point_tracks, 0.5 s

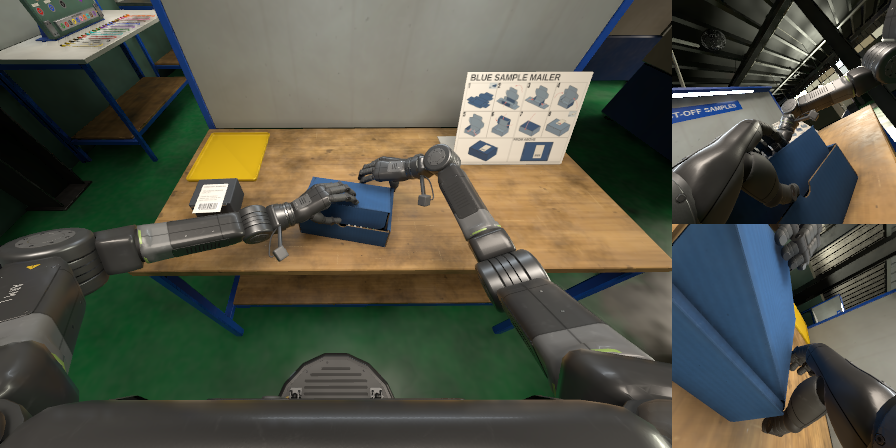R 129 -121 754, -15 23 96, -96 -25 -9, 81, tips 15 -2 124, 22 94 125, 4 95 125, -13 95 122, -27 96 106. L 23 -33 606, 74 15 66, -54 71 45, 57, tips 11 -12 125, 21 -84 125, 4 -84 125, -12 -83 122, -27 -85 109. Base. Head 0 52. Camera 1426, 0 -61 -79
0: (388.9, 168.4, 0.638)
1: (390.1, 189.5, 0.758)
2: (360.1, 181.1, 0.750)
3: (0.015, -0.002, 0.124)
4: (0.022, 0.094, 0.125)
5: (0.004, 0.095, 0.125)
6: (-0.013, 0.095, 0.122)
7: (-0.027, 0.096, 0.106)
10: (305.9, 200.3, 0.527)
11: (335.9, 220.9, 0.623)
12: (352.6, 199.0, 0.589)
13: (0.011, -0.012, 0.125)
14: (0.021, -0.084, 0.125)
15: (0.004, -0.084, 0.125)
16: (-0.012, -0.083, 0.122)
17: (-0.027, -0.085, 0.109)
base: (0.000, 0.000, 0.000)
head: (-0.001, 0.901)

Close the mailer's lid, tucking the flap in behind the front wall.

0: (399.2, 154.2, 0.608)
1: (399.9, 179.8, 0.726)
2: (368.2, 171.6, 0.719)
4: (0.021, 0.095, 0.125)
5: (0.004, 0.094, 0.125)
7: (-0.027, 0.096, 0.107)
10: (308.3, 205.5, 0.544)
11: (331.8, 233.3, 0.637)
12: (352.1, 210.5, 0.614)
13: (0.015, -0.004, 0.124)
16: (-0.012, -0.084, 0.122)
17: (-0.027, -0.086, 0.109)
